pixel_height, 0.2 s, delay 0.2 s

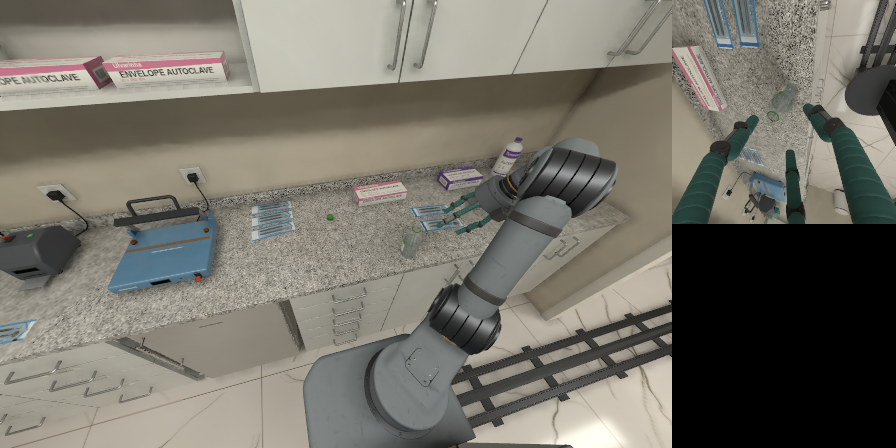R 385 545 532, -38 89 26, 73 46 -50, 80. Camera 791, 0 72 69, 100 0 0

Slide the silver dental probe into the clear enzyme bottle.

done
